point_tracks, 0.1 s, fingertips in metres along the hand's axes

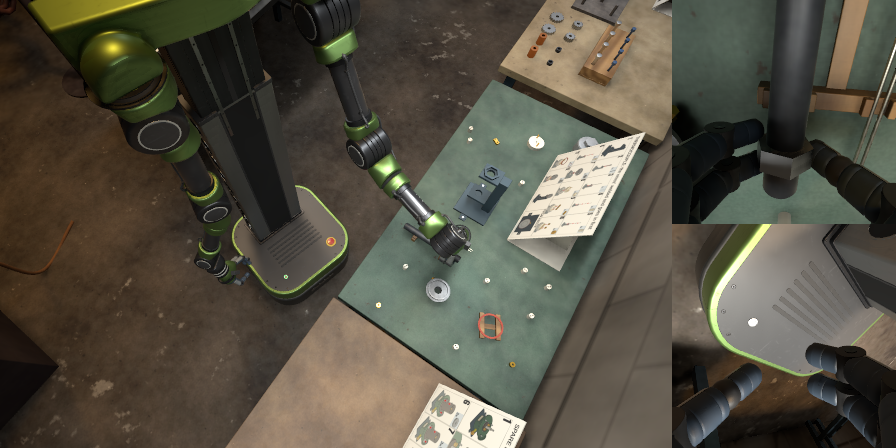R -361 181 1616, 40 -1 92, -3 -100 0, 30, tips 0 -24 145, 12 23 146, -12 23 146. L 382 103 1315, 13 48 87, 64 -71 29, 24, tips 0 22 144, 12 -22 147, -12 -17 146. Base. Camera 2042, -2 -40 -92
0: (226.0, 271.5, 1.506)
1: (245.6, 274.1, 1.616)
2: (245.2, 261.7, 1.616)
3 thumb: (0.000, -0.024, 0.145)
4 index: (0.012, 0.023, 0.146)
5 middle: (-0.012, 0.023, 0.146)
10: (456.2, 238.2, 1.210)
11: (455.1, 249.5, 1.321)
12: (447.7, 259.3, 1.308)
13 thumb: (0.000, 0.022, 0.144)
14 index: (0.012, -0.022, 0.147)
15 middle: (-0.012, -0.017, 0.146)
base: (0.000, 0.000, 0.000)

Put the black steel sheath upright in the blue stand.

0: (226.0, 271.5, 1.506)
1: (245.5, 274.1, 1.616)
2: (245.1, 261.6, 1.616)
10: (445.5, 224.3, 1.194)
11: (452.6, 243.4, 1.286)
12: (447.5, 250.1, 1.277)
13 thumb: (0.000, 0.001, 0.136)
14 index: (0.012, -0.001, 0.139)
15 middle: (-0.012, -0.002, 0.140)
